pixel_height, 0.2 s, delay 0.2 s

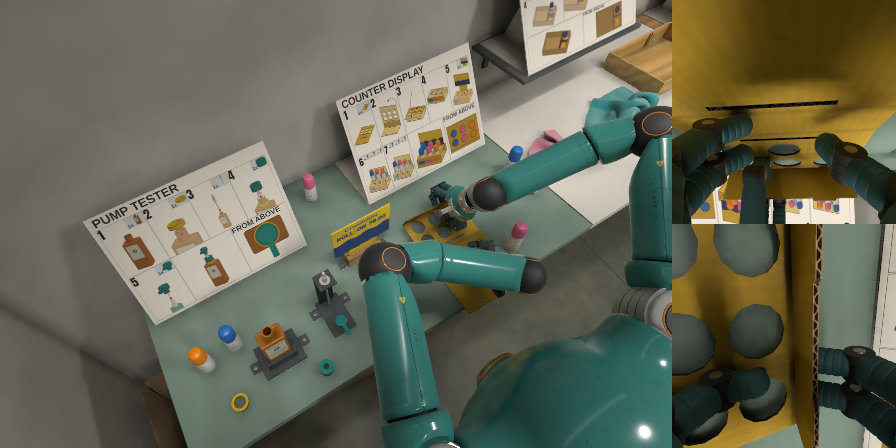R 215 917 665, -26 85 46, -41 -53 74, 21, tips 0 -17 129, 12 21 132, -12 21 132. L 251 918 531, -29 70 65, -93 -5 -36, 42, tips 0 30 145, 12 -29 146, -12 -29 146. Base. Camera 945, -6 82 57, 100 7 0

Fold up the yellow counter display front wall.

R444214019478501487502t500496500i500499498m500500498 L460253017499499503503t500500500i500495503m500500500 B500500500
